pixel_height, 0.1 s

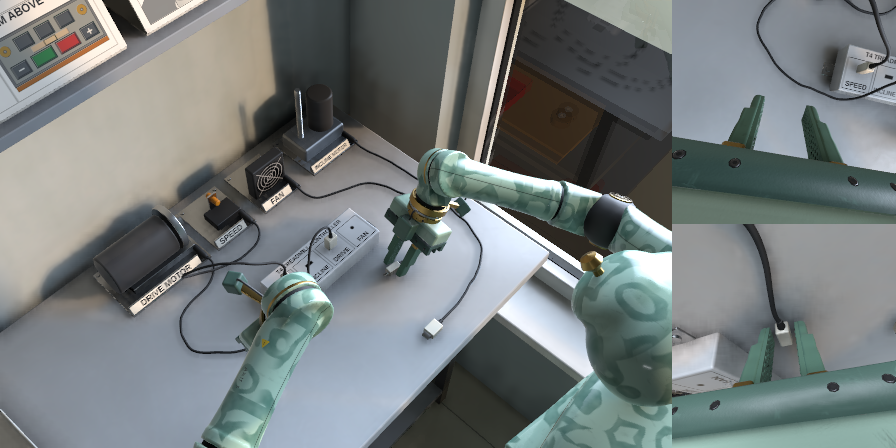R 95 1146 751, -36 89 -29, 63 0 -78, 24. L -125 1019 540, -31 90 30, 70 0 72, 42. Base. Camera 1162, -1 81 59, 100 1 0

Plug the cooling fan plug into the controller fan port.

R396262017500500500476 L263334143 B500500500
